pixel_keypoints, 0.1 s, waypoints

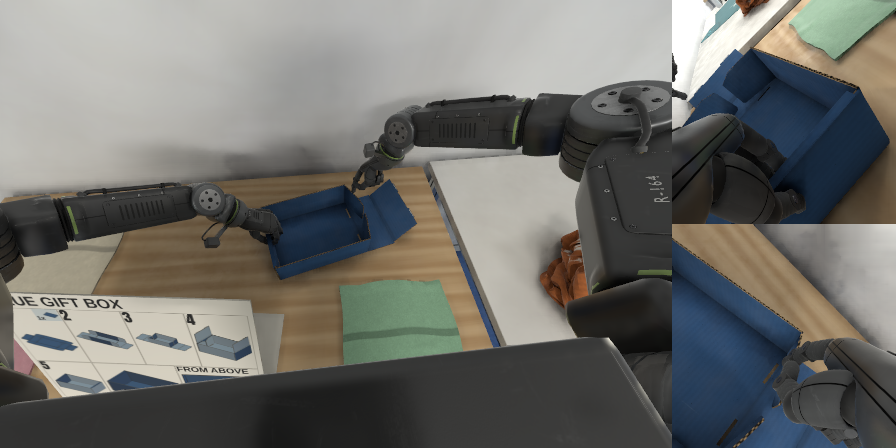R 80 -72 656, -6 90 42, -40 -41 82, 0, tips 28 66 79, 24 93 102, 4 34 54, -8 32 50, -18 31 46. L -173 44 666, -1 54 84, -99 13 -9, 3, tips 13 -32 104, 18 -48 105, 3 -46 105, -10 -45 101, -23 -43 91. Base. Head -6 57. Camera 648, 0 -54 -84

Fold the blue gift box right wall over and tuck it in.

R531387499529461499525457499t499500501i500500500m500500500r500500500l500500501 L422485508431525507437524506t497465479i498523488m501507497r501504498l501499500 B501500500
